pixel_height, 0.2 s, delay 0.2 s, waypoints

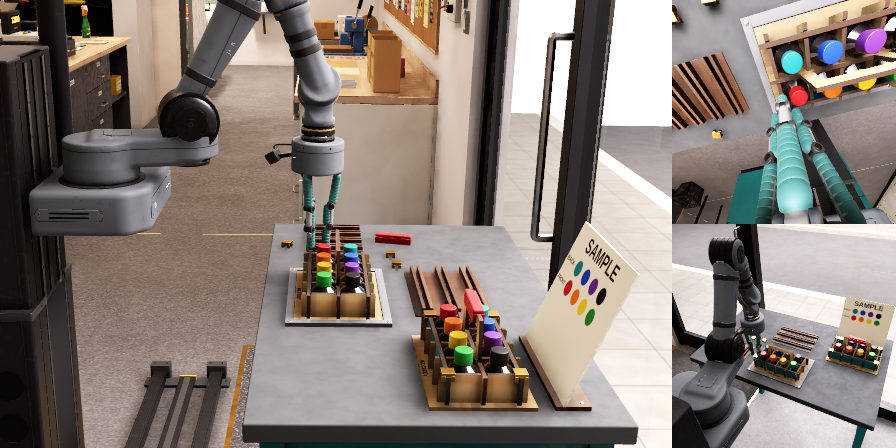R -30 539 1615, -1 100 0, 50 1 -87, 23. Base. Camera 620, 1 30 95, 100 -2 0

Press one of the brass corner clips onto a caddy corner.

R315238080500499500477 B500501500
